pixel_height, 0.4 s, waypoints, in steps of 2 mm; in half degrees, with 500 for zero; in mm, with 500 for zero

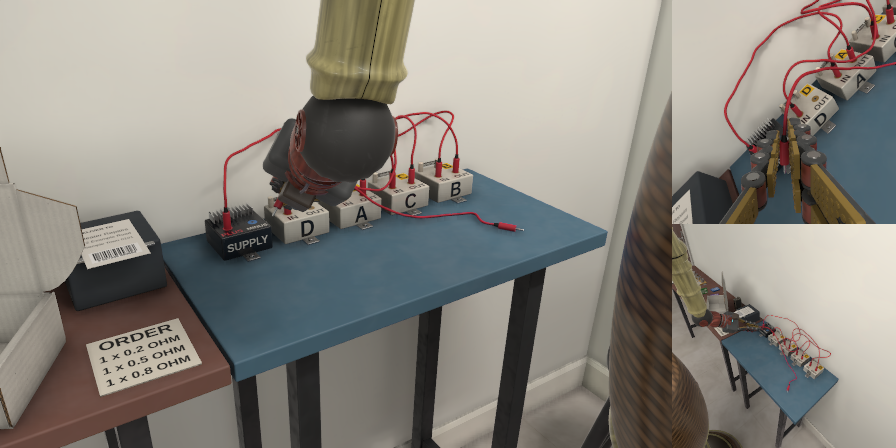R -64 297 716, -25 51 82, 87 49 -4, 9. Camera 1179, 0 44 90, 100 1 0

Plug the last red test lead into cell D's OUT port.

R303169443545479477491
